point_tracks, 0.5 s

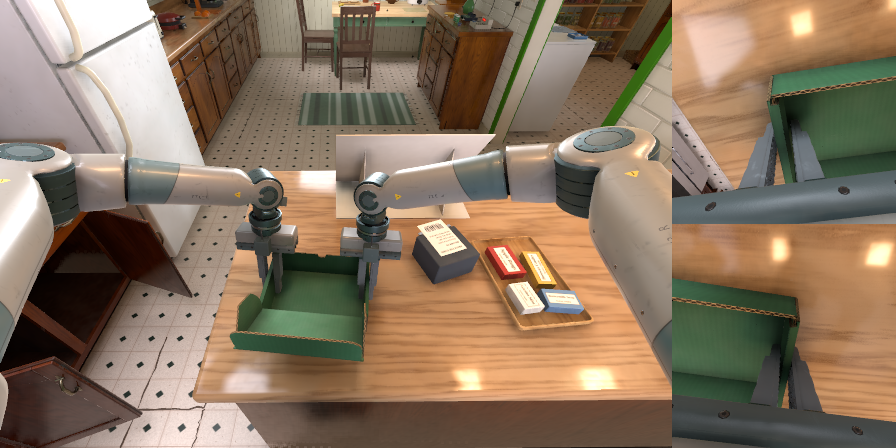R 71 165 731, -3 87 49, 100 7 -7, 10. L -156 153 751, -3 87 50, 100 7 -7, 19. Base. Camera 660, 0 -71 -70
0: (368.8, 250.4, 0.672)
1: (358.4, 291.1, 0.732)
2: (371.2, 292.2, 0.730)
10: (267.4, 244.5, 0.691)
11: (279.2, 285.7, 0.750)
12: (263.8, 284.3, 0.752)
base: (0.000, 0.000, 0.000)

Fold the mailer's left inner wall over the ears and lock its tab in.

0: (368.1, 250.9, 0.673)
1: (357.7, 291.5, 0.733)
2: (370.0, 292.5, 0.731)
10: (265.5, 231.6, 0.672)
11: (277.9, 274.8, 0.731)
12: (262.0, 273.4, 0.734)
